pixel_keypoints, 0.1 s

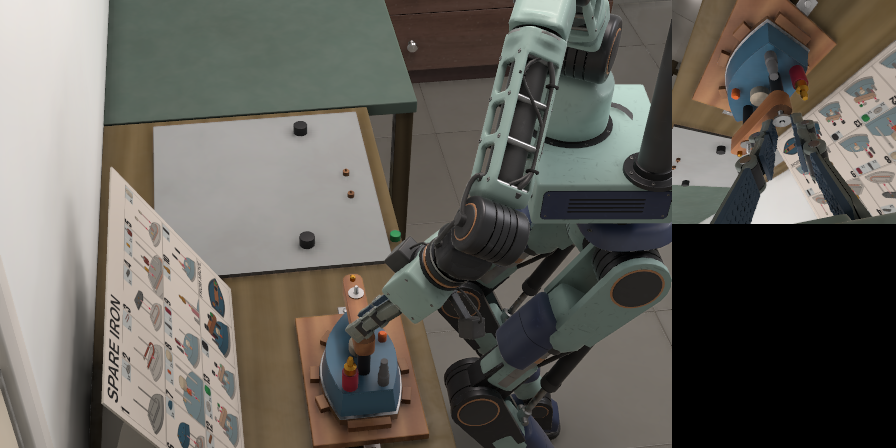R 41 129 1428, -47 43 77, -53 56 -64, 20. Base. Camera 1988, 1 -75 -66

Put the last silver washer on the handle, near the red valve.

R577593501536633500523658502 B500500500
